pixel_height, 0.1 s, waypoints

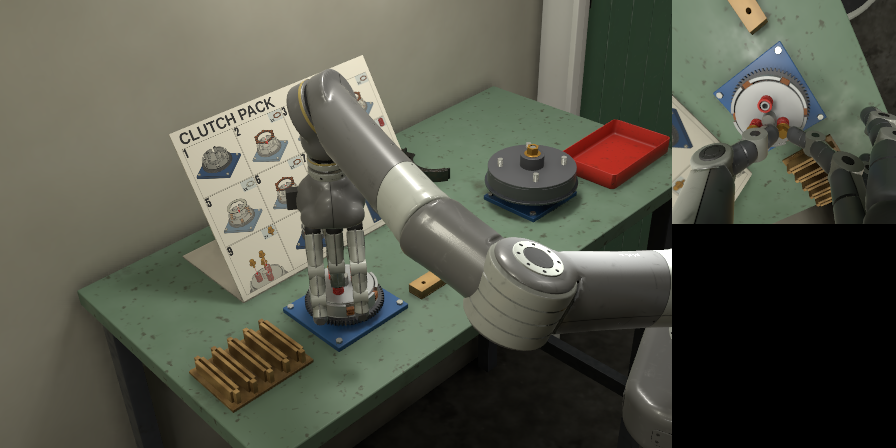R -57 799 1087, -1 100 0, 6 0 -100, 8, tips 0 -18 176, 30 96 176, 0 13 178, -30 107 171. Base. Camera 897, -4 55 84, 100 7 0

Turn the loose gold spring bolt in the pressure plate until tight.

R336270096500493500502t500498500i500500500m500501500r500501499 B500500500
